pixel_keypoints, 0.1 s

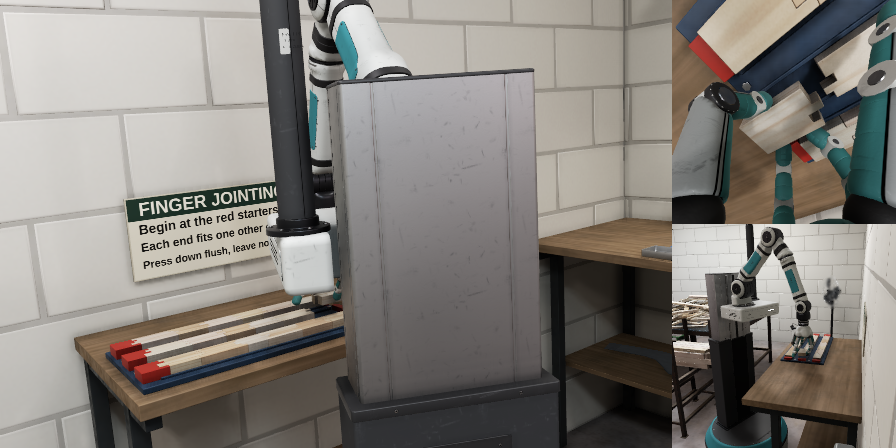R -17 153 1460, 7 98 16, -56 -9 82, 48, tips 0 -31 147, 105 -34 136, 19 26 146, -19 26 147, -99 -33 140. Base. Camera 439, -7 -99 -15

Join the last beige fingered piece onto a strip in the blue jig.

R487522499497603503485597495t500506498i500500500m501496499r500497500l500500500
